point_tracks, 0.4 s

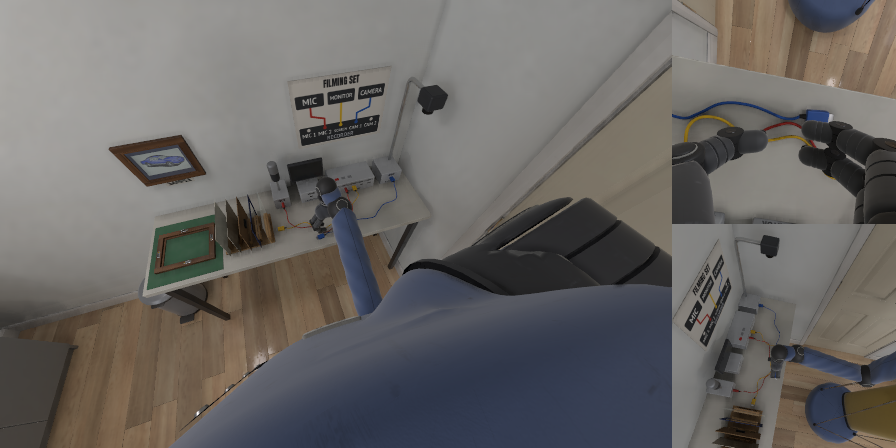R -33 8 1043, 1 54 84, -91 36 -22, 34, tips 0 -29 159, 15 28 160, -15 27 160. Base. Camera 932, 0 -55 -84
0: (327.0, 209.5, 0.942)
1: (333.2, 222.6, 1.049)
2: (322.7, 226.7, 1.037)
3: (0.000, -0.029, 0.159)
4: (0.015, 0.028, 0.160)
5: (-0.015, 0.027, 0.160)
base: (0.000, 0.000, 0.000)

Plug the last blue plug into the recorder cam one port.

0: (321.0, 214.2, 0.933)
1: (327.7, 227.0, 1.040)
2: (317.0, 231.2, 1.028)
4: (0.015, 0.027, 0.160)
